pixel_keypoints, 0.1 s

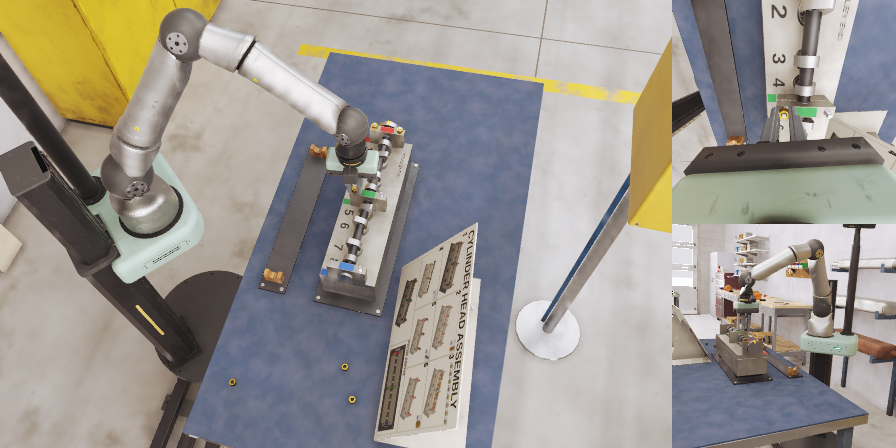R 44 -86 1404, 7 50 86, 98 10 -14, 12. Base. Camera 1347, -7 -50 -86

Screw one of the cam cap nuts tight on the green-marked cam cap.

R515398500514442501520448499 B500500500
